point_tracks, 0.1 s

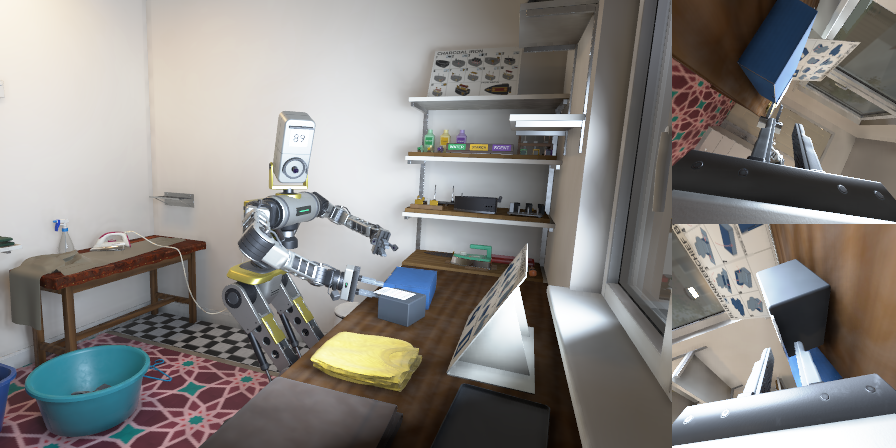R 141 216 1411, 97 21 -10, -18 95 26, 30. L 205 110 1784, 8 32 -94, 31 -91 -28, 25. Base. Camera 507, 3 -99 -16
0: (342.2, 280.5, 1.423)
1: (379.2, 281.6, 1.405)
2: (376.2, 295.3, 1.418)
10: (378.9, 239.3, 1.897)
11: (385.9, 244.7, 1.777)
12: (382.3, 254.2, 1.790)
base: (0.000, 0.000, 0.000)

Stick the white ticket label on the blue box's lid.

0: (342.2, 280.4, 1.423)
1: (378.2, 285.7, 1.409)
2: (377.0, 291.2, 1.414)
